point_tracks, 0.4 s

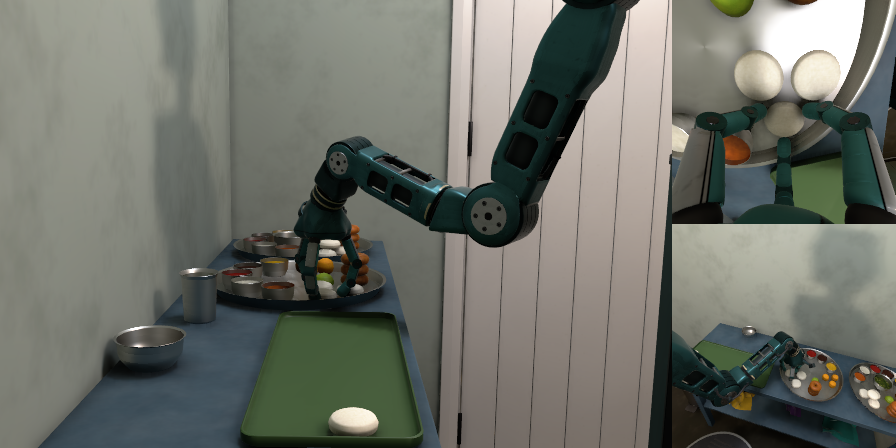R -23 114 1225, -1 99 15, 65 12 -75, 49, tips 0 -32 153, 29 17 153, -29 17 153. Base. Camera 323, 1 -99 -15
0: (322.0, 220.1, 1.207)
1: (309.1, 284.2, 1.251)
2: (334.5, 291.8, 1.199)
3: (0.000, -0.032, 0.153)
4: (0.029, 0.017, 0.153)
5: (-0.029, 0.017, 0.153)
base: (0.000, 0.000, 0.000)

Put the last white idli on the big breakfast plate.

0: (323.1, 205.3, 1.170)
1: (307.4, 271.8, 1.216)
2: (338.5, 279.4, 1.162)
3: (0.000, -0.036, 0.153)
4: (0.032, 0.018, 0.153)
5: (-0.032, 0.018, 0.153)
